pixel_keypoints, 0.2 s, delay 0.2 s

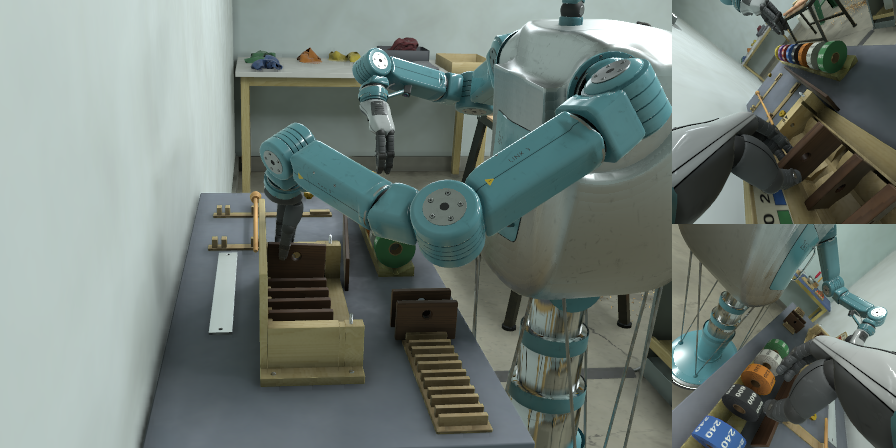R 100 -130 1644, -3 94 34, 10 34 -94, 40, tips 15 19 124, 24 74 125, 6 74 125. L -90 40 1296, -14 94 32, 7 33 -94, 22, tips 15 -28 125, 24 -65 126, 6 -65 125. Base. Camera 601, 3 -94 -34

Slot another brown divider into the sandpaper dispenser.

R547329500542403502546416498t500501500i500500500m500501500 L456426498447533496447519500t500501500i500499500m500499500 B500500500
